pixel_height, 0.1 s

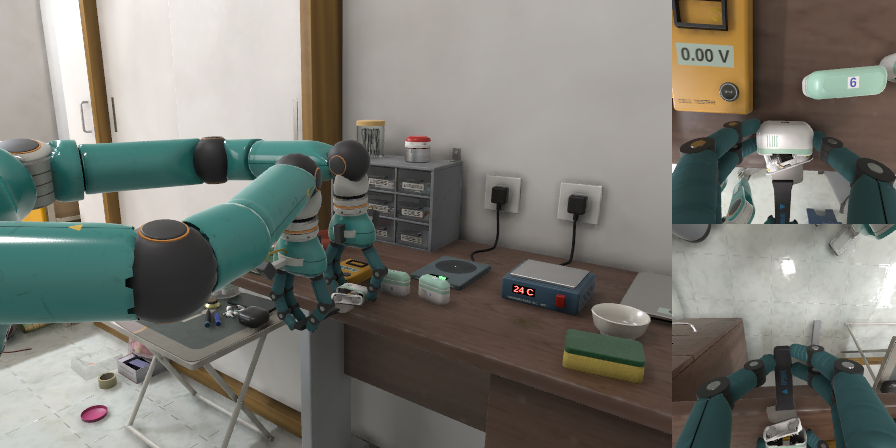R -54 352 745, 2 99 10, -82 -4 58, 13, tips 0 -17 145, 12 13 146, -12 14 146. L 33 345 862, 5 100 7, 79 0 -62, 53, tips 0 37 145, 12 -33 146, -12 -34 146. Camera 365, 0 25 97, 100 0 0

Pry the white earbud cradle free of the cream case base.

R302319013500500500487t500525488i500479490m500478489 L354287020500500500485t500471491i500523494m500524494
